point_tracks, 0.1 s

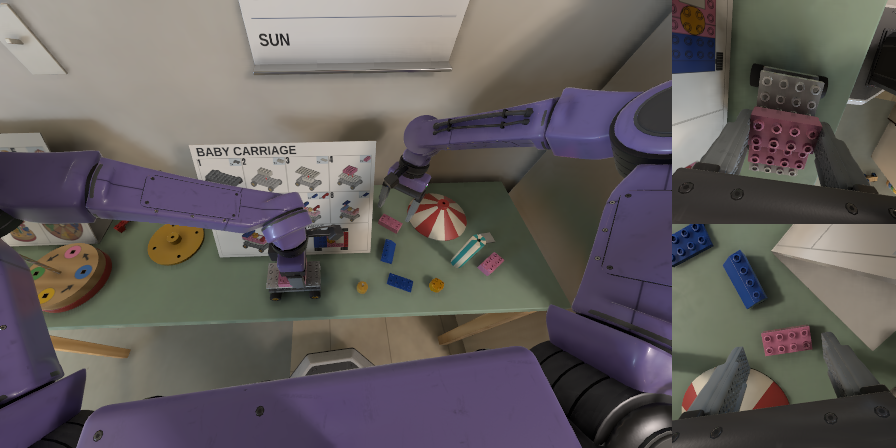R 165 -42 673, -13 70 70, -82 -47 32, 75. L -87 105 569, 0 55 83, 5 83 -55, 63. Base. Camera 619, 0 -55 -83
0: (409.5, 171.2, 0.589)
1: (410.1, 215.9, 0.658)
2: (379.5, 200.4, 0.688)
10: (290.4, 242.9, 0.469)
11: (297.3, 285.0, 0.546)
12: (298.6, 252.0, 0.592)
base: (0.000, 0.000, 0.000)

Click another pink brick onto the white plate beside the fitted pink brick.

10: (290.6, 245.2, 0.477)
11: (297.5, 284.0, 0.557)
12: (298.6, 255.6, 0.597)
base: (0.000, 0.000, 0.001)
